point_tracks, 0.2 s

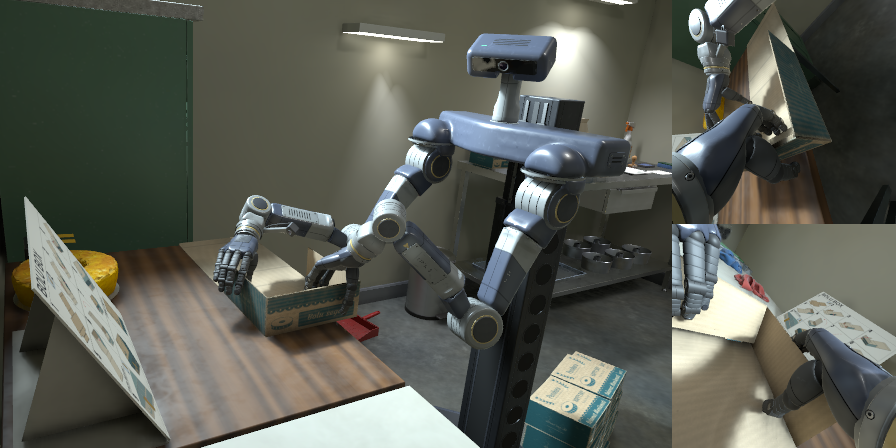R -210 149 1156, -11 97 -22, -2 -23 -97, 96, tips 16 -6 123, 21 106 124, 4 106 125, -12 107 122, -28 104 102. L -8 172 1143, -21 98 8, 71 20 -68, 55, tips 16 -13 124, 21 -83 126, 4 -85 125, -12 -93 122, -27 -89 109. Base. Camera 1358, 8 -95 -29
0: (247.1, 237.5, 1.183)
1: (244.2, 293.4, 1.213)
2: (233.8, 288.1, 1.100)
3: (0.016, -0.006, 0.123)
4: (0.021, 0.106, 0.124)
5: (0.004, 0.106, 0.125)
6: (-0.012, 0.107, 0.122)
7: (-0.028, 0.104, 0.102)
10: (342.9, 248.7, 1.134)
11: (343.8, 308.0, 1.117)
12: (319.3, 297.3, 1.168)
13: (0.016, -0.013, 0.124)
14: (0.021, -0.083, 0.126)
15: (0.004, -0.085, 0.125)
16: (-0.012, -0.093, 0.122)
17: (-0.027, -0.089, 0.109)
base: (0.000, 0.000, 0.000)

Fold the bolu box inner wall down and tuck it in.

0: (247.4, 239.2, 1.184)
1: (244.6, 295.1, 1.213)
2: (234.3, 289.9, 1.101)
3: (0.017, -0.008, 0.122)
4: (0.021, 0.105, 0.125)
6: (-0.012, 0.106, 0.122)
10: (345.2, 253.3, 1.131)
11: (341.1, 312.0, 1.119)
12: (322.2, 300.8, 1.169)
13: (0.016, -0.017, 0.124)
14: (0.021, -0.077, 0.126)
15: (0.004, -0.081, 0.125)
17: (-0.028, -0.088, 0.109)
